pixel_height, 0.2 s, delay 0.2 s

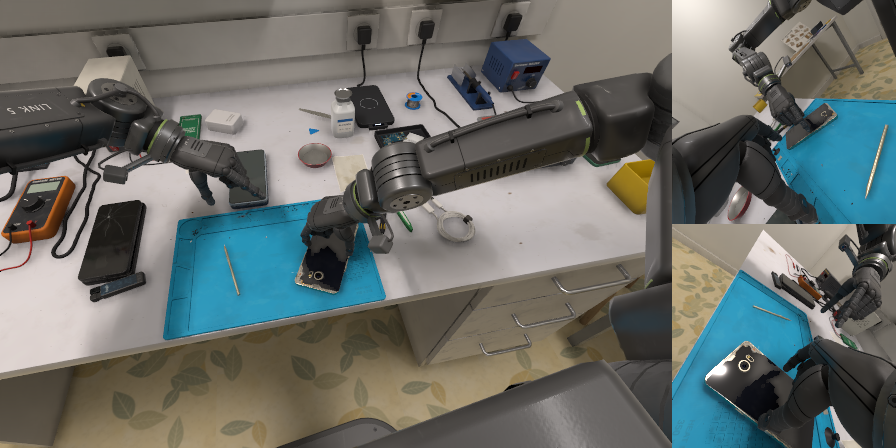R -14 466 312, 0 100 0, -97 0 26, 41, tips 13 3 105, 12 75 106, 5 37 62, -8 34 55, -18 33 50. L -169 405 369, 28 96 -3, -95 28 10, 60, tips 13 11 103, 13 -88 104, 5 -37 62, -9 -34 55, -18 -33 50. Base. Head -17 52. Camera 496, 0 79 61, 100 0 0

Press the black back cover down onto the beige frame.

R327245030500499500494t500505500i500496500m500500500r499500500l500501500 L235196091500500500499t500501500i500499499m500500500l500500500 B500500500 E499500
